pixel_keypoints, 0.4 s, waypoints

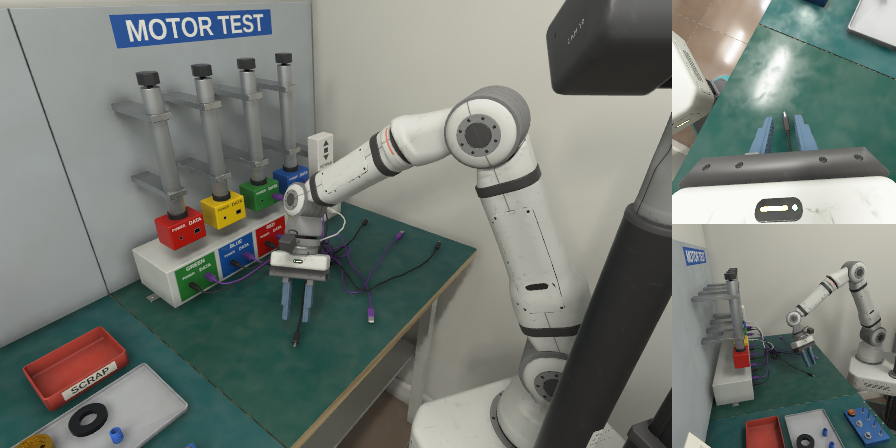R -79 178 802, -9 100 0, -99 -8 14, 30. Base. Camera 616, 0 -87 -49

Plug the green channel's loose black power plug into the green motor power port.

R462574531472663533447661529 B500500500
